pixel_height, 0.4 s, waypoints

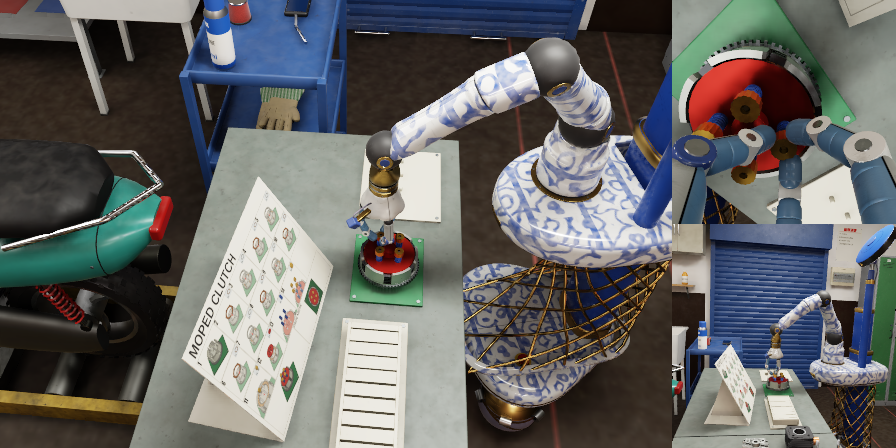R 84 1110 911, 1 100 0, -28 0 96, 16, tips 0 -16 146, 16 1 145, -10 12 145. Base. Camera 1212, -1 76 65, 100 1 0

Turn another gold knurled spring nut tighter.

R381230126500490500504t500497499i500502499m497501499 B500500500
